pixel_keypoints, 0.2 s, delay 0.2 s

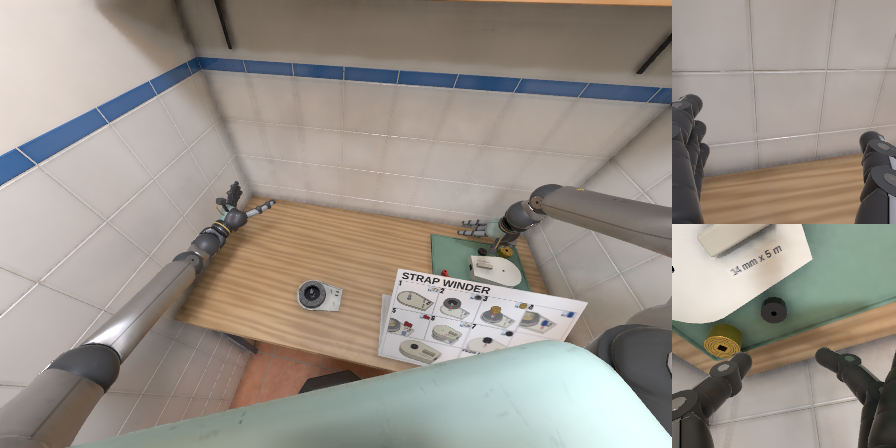R 565 58 824, 22 36 91, -83 -42 36, 53, tips 0 -37 145, 23 98 133, 0 34 146, -23 98 133. L -297 -100 808, 42 -72 55, 91 36 -22, 126, tips 0 76 145, 23 -74 147, 0 -74 147, -23 -74 147. Camera 766, 0 -63 -77

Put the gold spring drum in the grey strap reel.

R689508498683534494665519495t500500500i500504496m500500500r500504496 L395492500434467500401447500t500500500i500500500m500500500r500500500
